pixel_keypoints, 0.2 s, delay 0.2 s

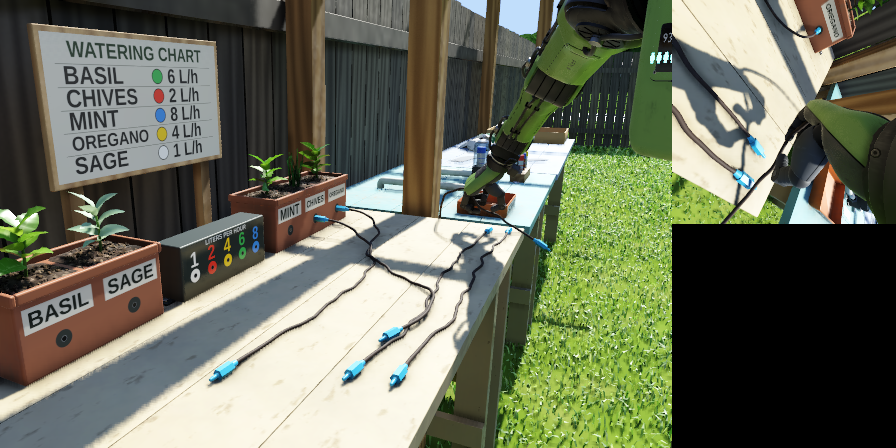R 381 -28 1335, 38 76 52, -87 10 48, 13, tips 17 27 107, 17 67 108, 6 43 74, -10 40 66. Base. Camera 370, 0 -96 -26

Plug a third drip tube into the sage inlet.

R637425500656481499640483501t500500500i499500500m501501500r500500500 B500500500
